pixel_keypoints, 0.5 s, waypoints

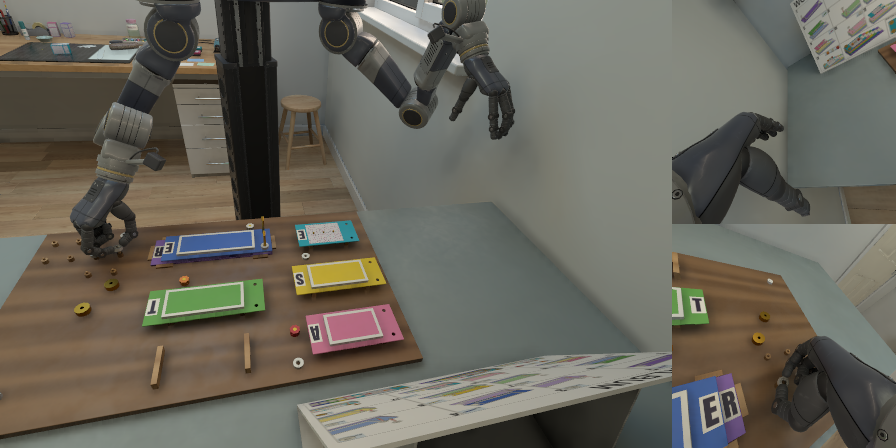R -421 51 666, 4 83 56, -54 49 -68, 4, tips 18 33 107, 19 59 108, 6 43 69, -10 41 61, -22 41 56. L 309 -223 774, -5 80 59, -56 -52 65, 96, tips 15 12 123, 21 -106 124, 4 -106 125, -13 -107 122, -28 -104 102. Base. Camera 1311, 8 -78 -62

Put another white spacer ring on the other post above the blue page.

R283413474312497473304504479t500501499i500497499m500500500r501499501l500500500 L653265500616338500658364500t500500500 B500500500
